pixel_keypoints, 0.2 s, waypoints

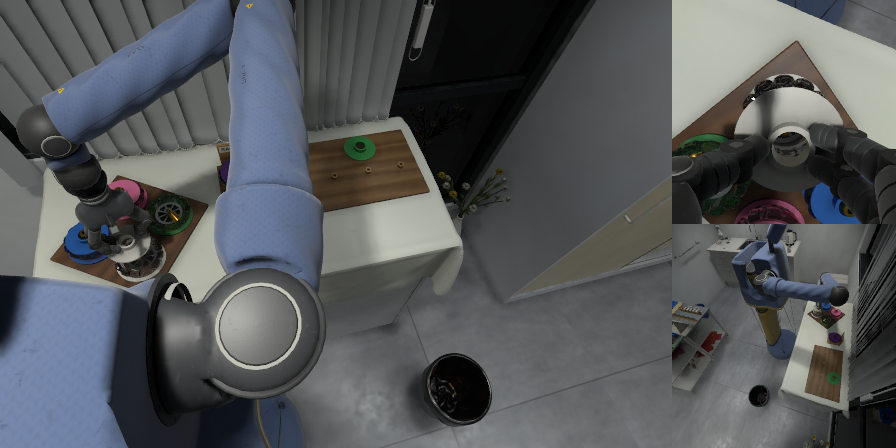R -519 34 957, -10 52 85, -85 40 -35, 34, tips 0 -24 176, 15 31 178, -15 32 178. Base. Camera 1908, 7 -51 -86

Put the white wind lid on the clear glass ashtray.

R282496548308527540292537546t500511496i500492499m500493499
